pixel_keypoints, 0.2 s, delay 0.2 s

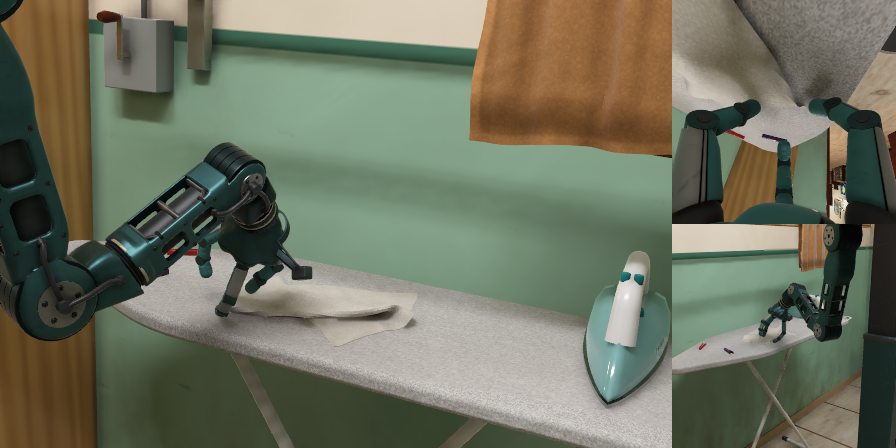R -162 94 1161, -39 69 61, -83 2 -56, 65, tips 0 -40 153, 36 21 152, -35 20 152. Camera 1321, 6 -96 -26

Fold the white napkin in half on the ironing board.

R424469491423556488373559492t500499500i499499500m500500500
